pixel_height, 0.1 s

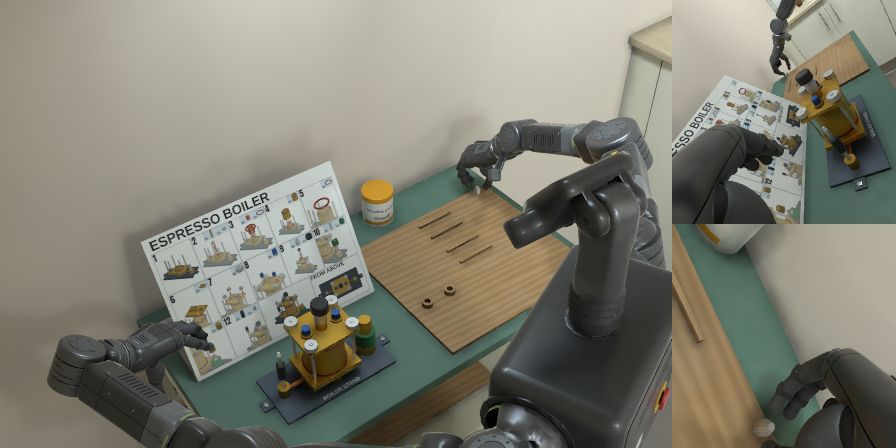R 269 1239 1527, 13 97 22, -86 0 51, 25, tips 15 27 124, 24 66 125, 6 67 126, -10 40 66, -22 39 60. L -318 1072 858, 18 96 21, -61 28 -74, 96, tips 15 12 123, 21 -106 124, 4 -106 125, -13 -107 122, -28 -104 102. Base. Camera 1281, -4 66 75, 100 6 0

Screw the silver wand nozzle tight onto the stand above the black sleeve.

R477186029500500500501t500500500i500500500m500500500r500500500l500500500 L182370209
